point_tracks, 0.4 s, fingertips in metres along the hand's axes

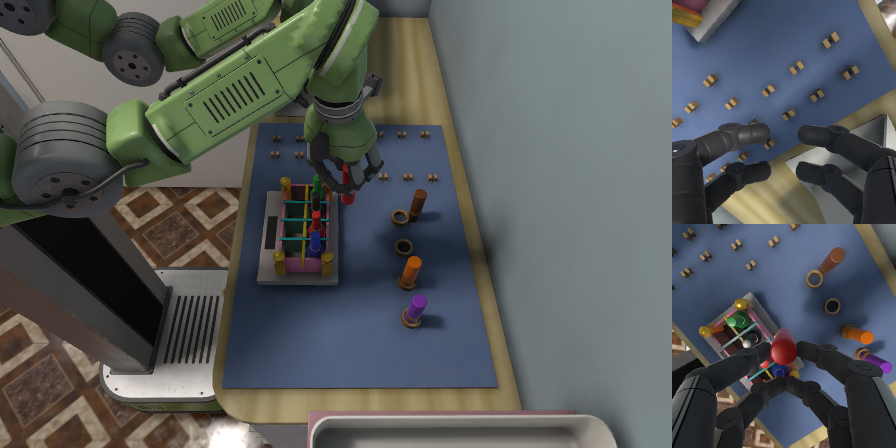R 11 -72 625, 5 47 88, 83 47 -30, 18, tips 18 -17 146, 18 17 146, -18 6 146, -18 -4 146. L -37 -247 849, 12 55 83, -76 -48 43, 21, tips 18 18 130, 18 -19 131, -18 -19 131, -18 19 131. Base. Camera 1570, 2 -55 -83
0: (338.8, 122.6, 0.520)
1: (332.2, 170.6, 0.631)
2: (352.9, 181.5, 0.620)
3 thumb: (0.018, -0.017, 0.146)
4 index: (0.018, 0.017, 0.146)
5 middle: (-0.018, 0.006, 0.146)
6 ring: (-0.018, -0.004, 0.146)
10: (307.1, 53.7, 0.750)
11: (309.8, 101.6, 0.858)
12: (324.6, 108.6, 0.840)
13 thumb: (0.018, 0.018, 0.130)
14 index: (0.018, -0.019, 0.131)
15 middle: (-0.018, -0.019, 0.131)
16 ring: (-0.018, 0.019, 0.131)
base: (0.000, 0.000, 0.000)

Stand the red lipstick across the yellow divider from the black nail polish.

0: (269.1, 116.0, 0.543)
1: (282.8, 165.5, 0.652)
2: (289.8, 175.0, 0.641)
3 thumb: (0.018, -0.007, 0.142)
4 index: (0.018, 0.002, 0.140)
5 middle: (-0.018, -0.008, 0.138)
6 ring: (-0.018, 0.010, 0.138)
10: (307.5, 54.0, 0.750)
11: (310.2, 101.7, 0.858)
12: (325.0, 108.8, 0.841)
14 index: (0.018, -0.020, 0.131)
15 middle: (-0.018, -0.018, 0.131)
